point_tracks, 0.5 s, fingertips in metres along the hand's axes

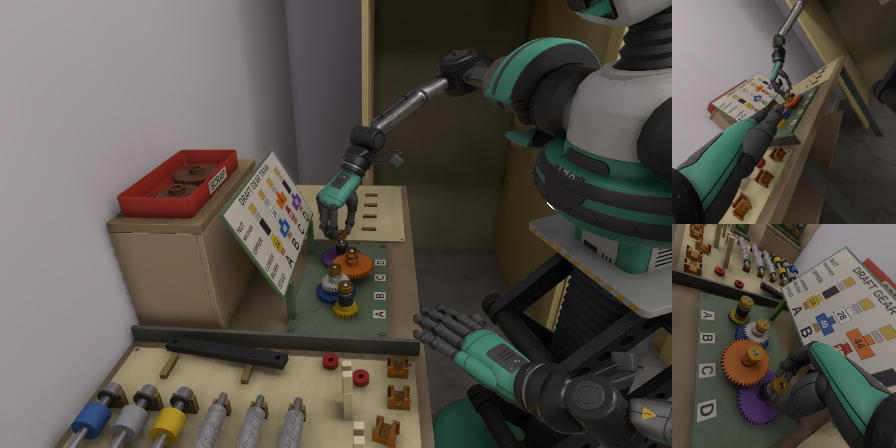R 11 20 949, 3 89 46, -72 34 -60, 22, tips 15 27 125, 24 63 125, 7 64 126, -10 41 64, -21 40 58. L 195 224 623, -20 60 78, 47 75 -45, 30, tips 55 -104 74, 27 -144 97, 4 -153 102, -17 -145 98, -40 -122 85. Base. Camera 547, -3 -88 -47
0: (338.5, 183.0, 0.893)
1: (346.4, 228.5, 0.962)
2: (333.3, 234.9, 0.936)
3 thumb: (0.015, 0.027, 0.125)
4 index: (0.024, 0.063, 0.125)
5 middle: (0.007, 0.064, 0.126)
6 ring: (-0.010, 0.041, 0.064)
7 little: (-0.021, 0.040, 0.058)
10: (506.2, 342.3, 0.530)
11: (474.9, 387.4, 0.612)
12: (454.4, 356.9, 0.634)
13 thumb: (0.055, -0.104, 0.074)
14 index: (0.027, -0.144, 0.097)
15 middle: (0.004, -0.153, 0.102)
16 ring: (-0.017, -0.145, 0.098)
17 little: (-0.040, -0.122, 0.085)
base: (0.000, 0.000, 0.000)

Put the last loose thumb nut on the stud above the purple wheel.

0: (338.5, 186.1, 0.897)
1: (344.1, 232.4, 0.960)
2: (335.5, 236.5, 0.944)
3 thumb: (0.016, 0.032, 0.124)
4 index: (0.024, 0.062, 0.125)
5 middle: (0.006, 0.060, 0.125)
6 ring: (-0.010, 0.041, 0.063)
7 little: (-0.021, 0.040, 0.057)
10: (506.3, 342.4, 0.529)
11: (474.9, 387.5, 0.611)
12: (454.4, 357.0, 0.634)
13 thumb: (0.056, -0.104, 0.074)
14 index: (0.027, -0.143, 0.097)
